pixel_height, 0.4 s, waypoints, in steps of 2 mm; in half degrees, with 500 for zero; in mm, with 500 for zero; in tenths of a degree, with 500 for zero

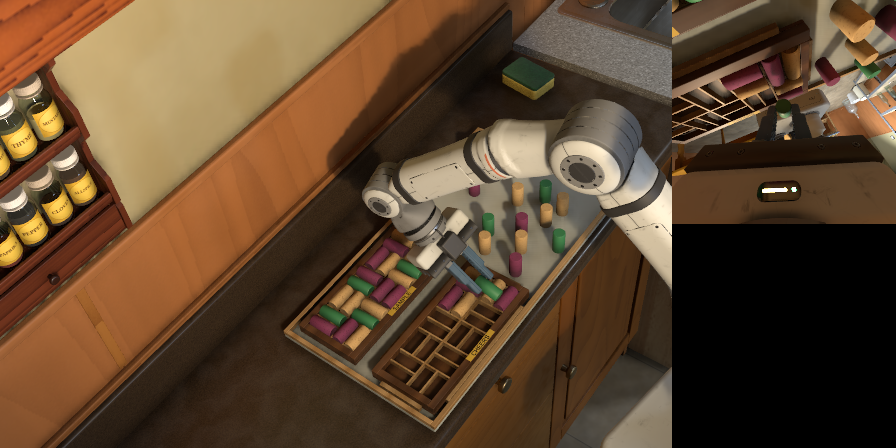R 71 1186 906, 59 76 -28, 69 -29 66, 21. Base. Camera 2174, -11 74 66, 99 14 0

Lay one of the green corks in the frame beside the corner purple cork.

R476293488487495491494 B500500500
